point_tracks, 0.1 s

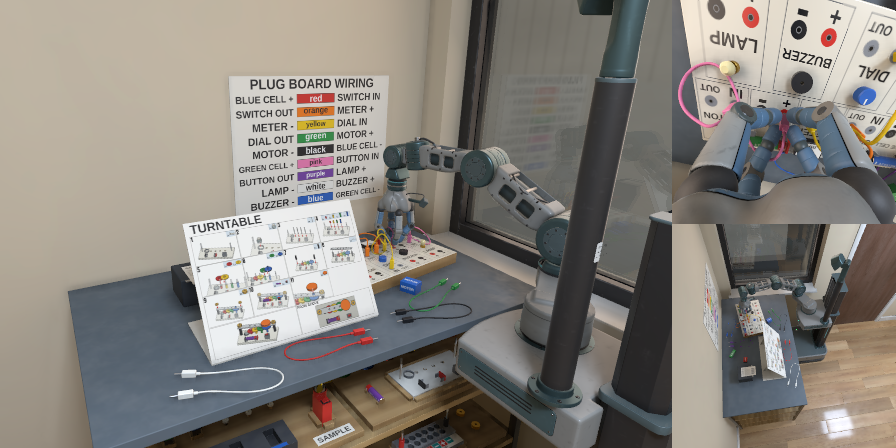R 182 43 1531, -2 94 33, -99 2 -11, 16, tips 0 -17 157, 18 0 158, 0 18 158, -17 0 158. Base. Camera 610, 2 -94 -33
0: (394.9, 200.2, 1.491)
1: (398.2, 236.5, 1.533)
2: (387.1, 236.7, 1.529)
3: (0.000, -0.017, 0.157)
4: (0.018, 0.000, 0.158)
5: (0.000, 0.018, 0.158)
6: (-0.017, 0.000, 0.158)
base: (0.000, 0.000, 0.000)

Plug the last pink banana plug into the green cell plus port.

0: (394.9, 200.2, 1.491)
1: (396.9, 236.6, 1.532)
2: (388.5, 236.8, 1.529)
3: (0.000, -0.012, 0.157)
4: (0.013, 0.000, 0.158)
5: (0.000, 0.013, 0.158)
6: (-0.018, 0.000, 0.158)
